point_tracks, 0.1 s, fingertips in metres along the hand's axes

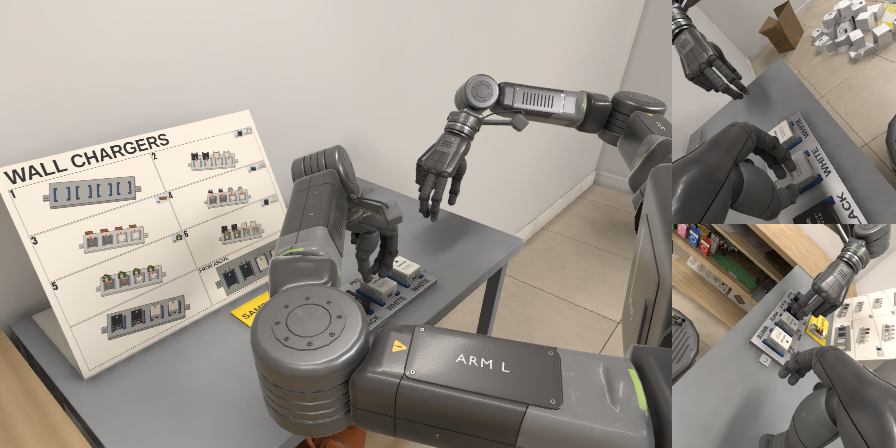R 208 -36 981, -3 88 48, -66 34 -67, 67, tips 15 6 125, 24 88 126, 6 88 125, -10 40 66, -22 39 60. L 61 79 817, -3 88 47, -68 33 -66, 12, tips 15 -34 124, 24 -61 125, 7 -60 125, -10 -40 66, -22 -39 60. Base. Camera 525, 3 -88 -48
0: (449.4, 146.7, 0.924)
1: (451.8, 197.9, 1.010)
2: (429.0, 212.1, 0.952)
3 thumb: (0.015, 0.006, 0.125)
4 index: (0.024, 0.088, 0.126)
5 middle: (0.006, 0.088, 0.125)
6 ring: (-0.010, 0.040, 0.066)
7 little: (-0.022, 0.039, 0.060)
10: (377.1, 205.2, 0.760)
11: (365.9, 275.0, 0.806)
12: (378.1, 267.3, 0.827)
13 thumb: (0.015, -0.034, 0.124)
14 index: (0.024, -0.061, 0.125)
15 middle: (0.007, -0.060, 0.125)
16 ring: (-0.010, -0.040, 0.066)
17 little: (-0.022, -0.039, 0.060)
base: (0.000, 0.000, 0.000)

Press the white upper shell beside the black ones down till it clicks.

0: (449.1, 146.9, 0.924)
1: (451.6, 198.0, 1.011)
2: (428.7, 212.2, 0.952)
7 little: (-0.021, 0.039, 0.059)
10: (384.1, 208.6, 0.780)
11: (372.8, 276.4, 0.827)
12: (384.5, 268.9, 0.848)
13 thumb: (0.015, -0.033, 0.124)
14 index: (0.024, -0.060, 0.125)
16 ring: (-0.010, -0.040, 0.067)
17 little: (-0.021, -0.039, 0.060)
